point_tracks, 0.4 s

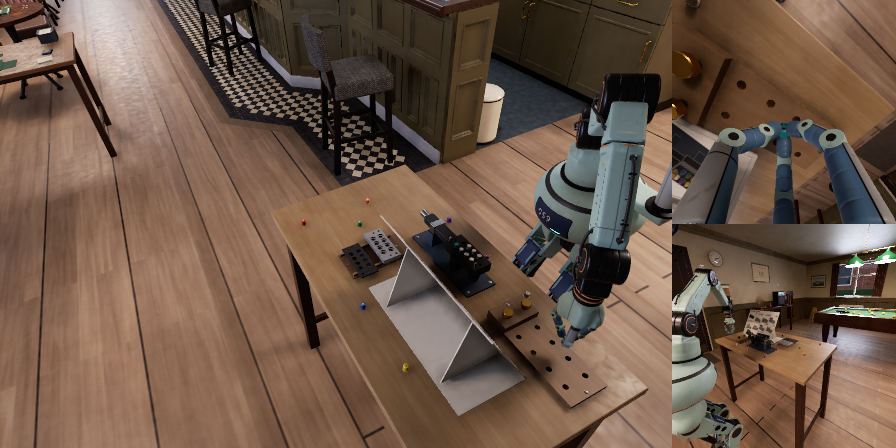R 542 264 1030, 7 74 67, 50 55 -66, 7, tips 0 -12 146, 10 5 147, -10 6 146. Base. Camera 1003, -8 -74 -67
0: (581.8, 304.1, 0.950)
1: (561.2, 331.6, 1.039)
2: (571.0, 339.9, 1.021)
3: (0.000, -0.012, 0.146)
4: (0.010, 0.005, 0.147)
5: (-0.010, 0.006, 0.146)
base: (0.000, 0.000, 0.000)

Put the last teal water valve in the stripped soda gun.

0: (549.7, 268.5, 0.993)
1: (533.9, 298.5, 1.080)
2: (540.4, 304.1, 1.067)
3: (0.000, -0.003, 0.143)
4: (0.000, -0.001, 0.141)
5: (0.000, 0.000, 0.140)
